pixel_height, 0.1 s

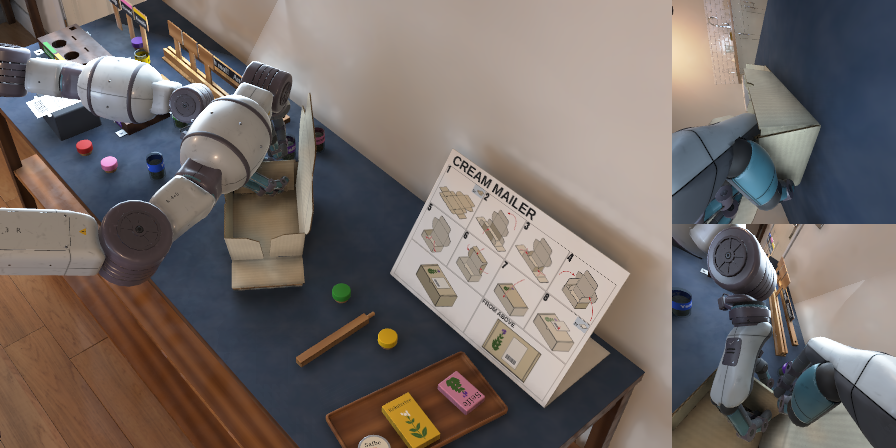R -139 1207 1423, 15 98 -12, -8 13 99, 0, tips 20 51 150, 32 65 155, 5 63 154. L -142 1287 1427, 80 57 18, -15 -9 98, 25, tips 21 -39 152, 30 -87 154, 6 -80 154. Base. Camera 1324, 0 71 70, 100 0 0

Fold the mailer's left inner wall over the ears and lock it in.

R275151114500501500500t500499500i499499499m500500500 L276176035500499500497t501499500i500501500m500500500
